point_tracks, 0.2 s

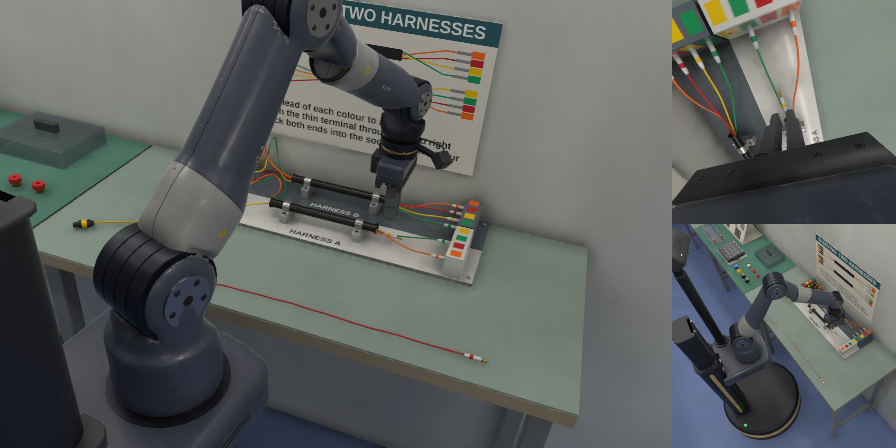R 103 -24 1152, -6 83 55, -35 50 -79, 9. Base. Camera 691, 6 -83 -55
0: (398.1, 151.7, 1.085)
1: (392.7, 206.0, 1.163)
2: (388.3, 213.7, 1.140)
base: (0.000, 0.000, 0.000)

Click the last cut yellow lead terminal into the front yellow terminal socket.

0: (402.3, 163.5, 1.094)
1: (393.3, 215.7, 1.173)
2: (388.9, 223.6, 1.150)
